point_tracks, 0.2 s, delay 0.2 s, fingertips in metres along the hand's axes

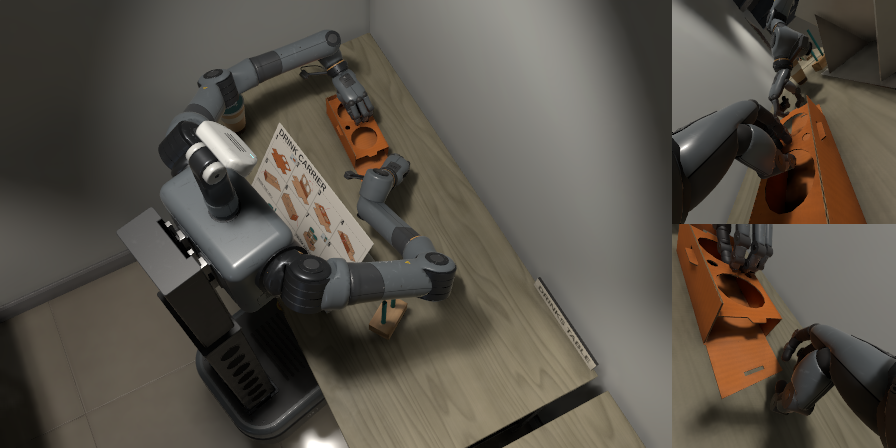R 161 -132 2014, 10 33 94, 50 -83 24, 17, tips 17 23 108, 26 69 109, 6 44 75, -13 40 67. L 59 -311 2056, 27 67 69, -51 -51 69, 15, tips 17 -31 124, 25 -62 124, 6 -63 123, -14 -63 121. Base. Camera 1792, -4 -43 -90
0: (390.0, 159.4, 1.902)
1: (388.2, 182.2, 2.010)
2: (394.3, 171.6, 2.019)
3 thumb: (0.017, 0.023, 0.108)
4 index: (0.026, 0.069, 0.109)
5 middle: (0.006, 0.044, 0.075)
6 ring: (-0.013, 0.040, 0.067)
10: (344.6, 83.5, 1.973)
11: (352.0, 114.3, 2.069)
12: (358.4, 119.2, 2.044)
13 thumb: (0.017, -0.031, 0.124)
14 index: (0.025, -0.062, 0.124)
15 middle: (0.006, -0.063, 0.123)
16 ring: (-0.014, -0.063, 0.121)
base: (0.000, 0.000, 0.000)

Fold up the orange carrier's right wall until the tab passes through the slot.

0: (390.6, 159.0, 1.904)
1: (388.6, 181.8, 2.012)
2: (394.8, 171.2, 2.021)
3 thumb: (0.018, 0.022, 0.107)
6 ring: (-0.013, 0.041, 0.067)
10: (345.1, 84.8, 1.979)
11: (351.9, 115.4, 2.075)
12: (358.5, 120.4, 2.050)
15 middle: (0.006, -0.063, 0.125)
